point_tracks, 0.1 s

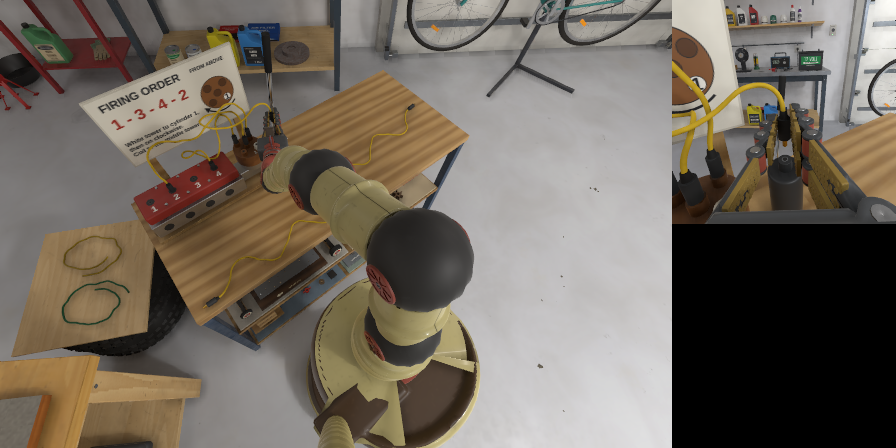R -216 -360 1037, -15 -84 53, 99 -13 7, 15. Base. Camera 957, 0 -47 -88
0: (272.1, 140.8, 0.974)
1: (265.5, 116.5, 1.036)
2: (276.0, 115.4, 1.039)
base: (0.000, 0.000, 0.000)

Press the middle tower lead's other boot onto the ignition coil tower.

0: (272.1, 140.6, 0.976)
1: (267.7, 116.1, 1.038)
2: (273.8, 115.5, 1.040)
